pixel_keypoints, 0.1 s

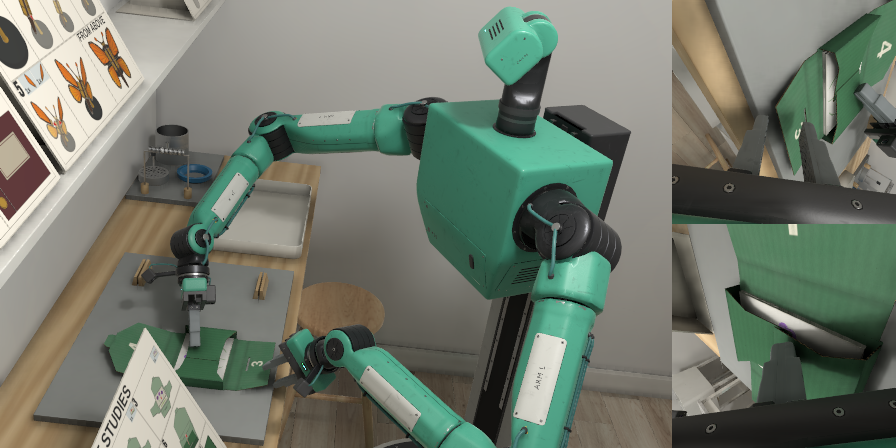R -288 239 1583, 8 96 -27, -23 28 93, 0. L -120 293 1516, -69 36 63, -51 -86 -7, 30. Base. Camera 1840, 10 -87 -48

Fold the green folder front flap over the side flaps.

R357589501359674499359676503 L475698503 B500500500
